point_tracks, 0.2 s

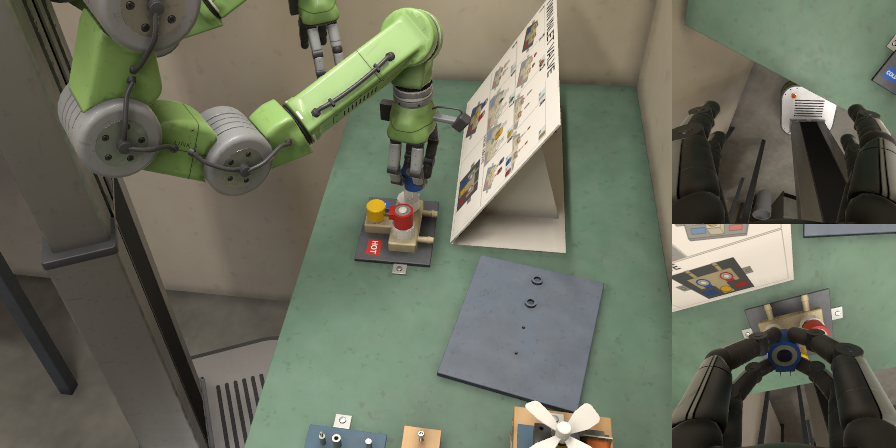R 130 -83 1205, 9 73 68, -40 65 -64, 4, tips 19 -9 145, 18 11 145, -18 17 146, -18 -15 146. L -26 -312 1373, 9 72 69, 25 65 -71, 126, tips 18 74 147, 18 -74 147, -18 -74 147, -18 74 147. Base. Camera 908, -9 -72 -69
0: (412.2, 113.0, 1.123)
1: (415.9, 168.4, 1.213)
2: (411.0, 177.4, 1.197)
3: (0.019, -0.009, 0.145)
4: (0.018, 0.011, 0.145)
5: (-0.018, 0.017, 0.146)
6: (-0.018, -0.015, 0.146)
10: (314.8, -0.8, 1.291)
11: (330.8, 78.0, 1.321)
12: (312.7, 40.0, 1.426)
13: (0.018, 0.074, 0.147)
14: (0.018, -0.074, 0.147)
15: (-0.018, -0.074, 0.147)
16: (-0.018, 0.074, 0.147)
base: (0.000, 0.000, 0.000)

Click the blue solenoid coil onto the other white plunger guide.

0: (404.7, 105.8, 1.140)
1: (407.4, 161.2, 1.229)
2: (405.4, 168.7, 1.216)
3: (0.018, 0.001, 0.140)
4: (0.019, -0.004, 0.138)
5: (-0.017, -0.008, 0.134)
6: (-0.017, 0.011, 0.133)
10: (314.7, -0.8, 1.291)
11: (330.7, 78.0, 1.321)
12: (312.7, 40.0, 1.426)
